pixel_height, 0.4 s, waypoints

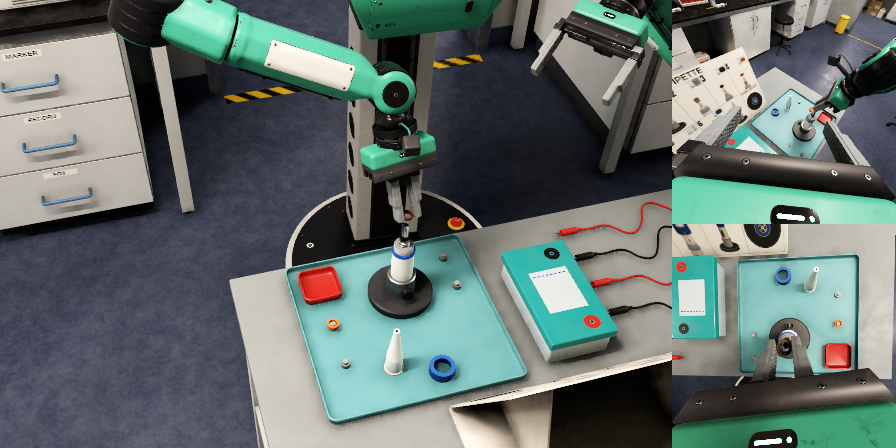R 114 975 953, 17 92 -37, -91 0 -41, 20. L 355 769 1026, -56 49 -67, -75 3 66, 110. Camera 1191, 0 73 69, 100 0 0

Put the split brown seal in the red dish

R402206226500501500494 L572080422
